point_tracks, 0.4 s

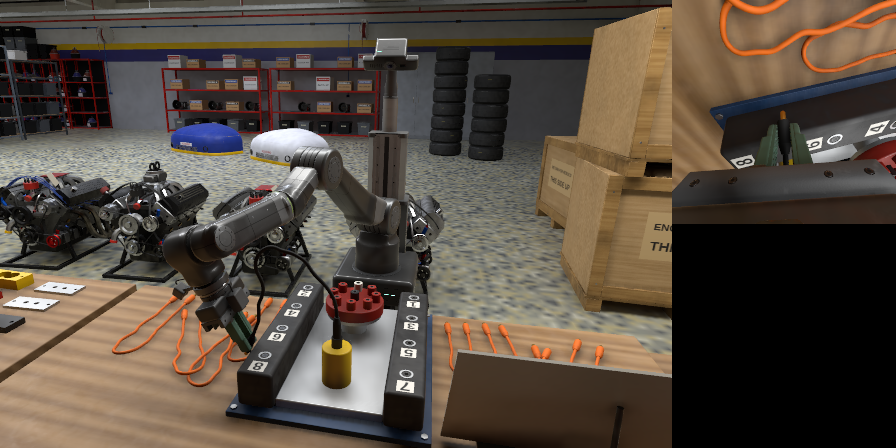R -178 236 894, 41 86 30, 25 -43 87, 15. Base. Camera 577, 1 -96 -29
0: (216.5, 291.9, 0.858)
1: (242.3, 346.4, 0.879)
2: (249.8, 334.9, 0.909)
base: (0.000, 0.000, 0.000)

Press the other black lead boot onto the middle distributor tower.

0: (211.8, 285.9, 0.857)
1: (239.6, 338.5, 0.882)
2: (244.2, 332.0, 0.900)
